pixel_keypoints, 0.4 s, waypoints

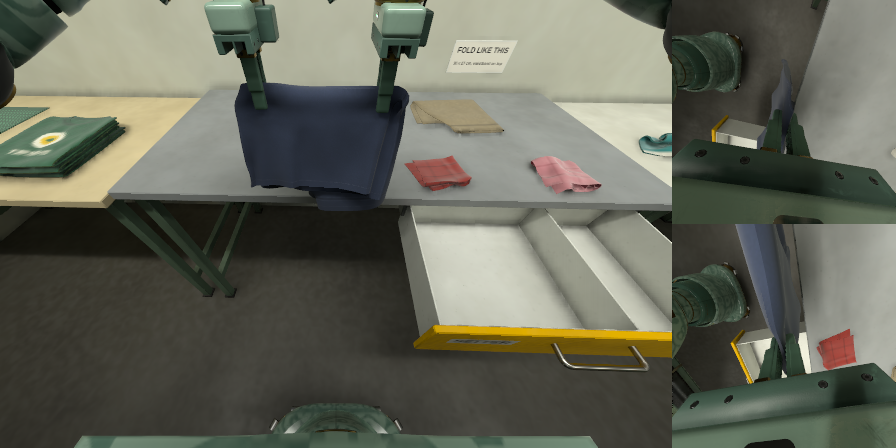R 78 -204 375, -1 65 76, 0 -76 65, 8. L -126 -211 378, 1 65 76, 0 -76 65, 8. Base. Head 0 50. Camera 1276, 0 -64 -77

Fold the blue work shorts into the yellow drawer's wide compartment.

R561166498546322503544313494 L400162499426309495423317503 B499385500
